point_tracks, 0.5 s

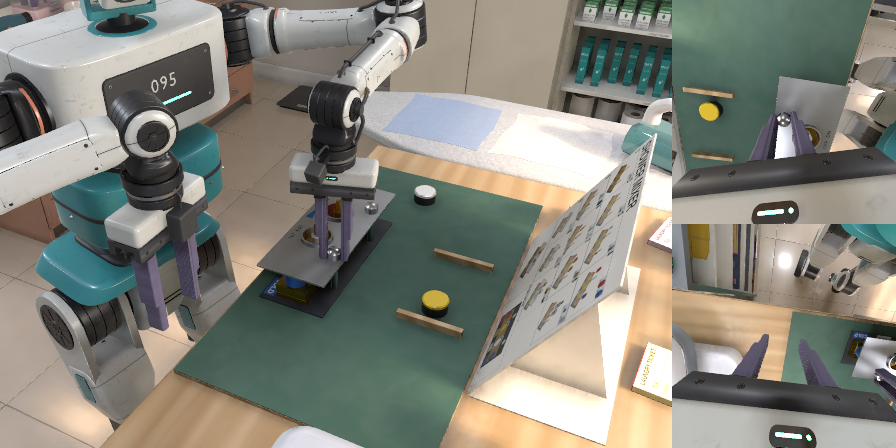R -210 104 877, -1 82 57, 44 -51 74, 56. L -3 43 1102, 0 82 57, -99 -9 13, 24. Base. Camera 762, 0 -82 -57
0: (160.5, 227.5, 0.808)
1: (154.8, 320.8, 0.849)
2: (191.0, 285.7, 0.905)
10: (333.3, 187.0, 1.033)
11: (320.3, 247.9, 1.105)
12: (346.5, 250.6, 1.099)
base: (0.000, 0.000, 0.000)

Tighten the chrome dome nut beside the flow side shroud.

0: (160.2, 227.4, 0.808)
1: (154.5, 320.7, 0.849)
2: (190.8, 285.6, 0.905)
10: (333.8, 185.6, 1.033)
11: (316.2, 246.2, 1.106)
12: (351.6, 249.9, 1.098)
